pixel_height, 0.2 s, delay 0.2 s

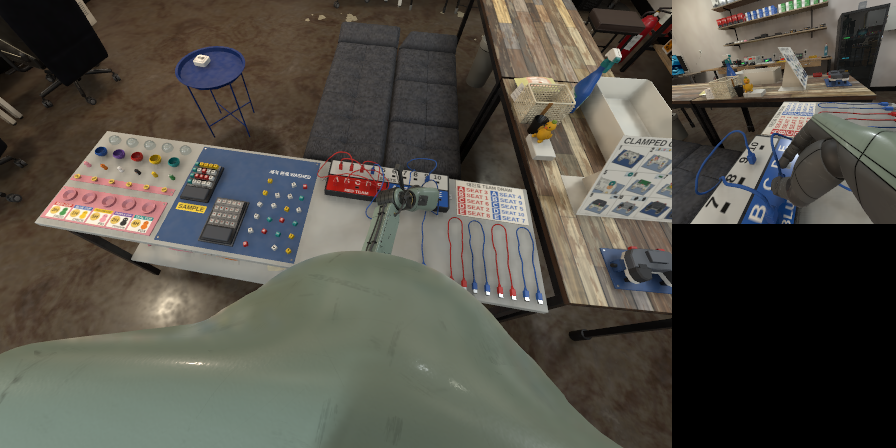R 317 840 582, 12 75 65, 98 -1 -18, 7, tips 19 38 149, 21 73 150, 8 54 77, -13 50 72. Base. Camera 921, 0 88 47, 100 0 0

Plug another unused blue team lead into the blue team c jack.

R419190081500500500493t501505500i500497500m500499512r500499508 B500500500
